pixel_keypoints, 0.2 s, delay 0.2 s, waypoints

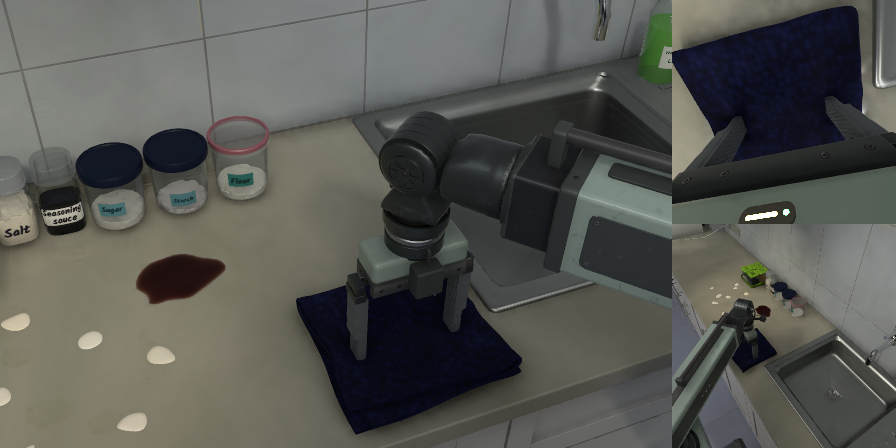R 82 127 1001, -1 76 65, 93 -24 28, 109. Camera 1614, 0 -76 -65

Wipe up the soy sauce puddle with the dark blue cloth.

R573545501514680500617635500
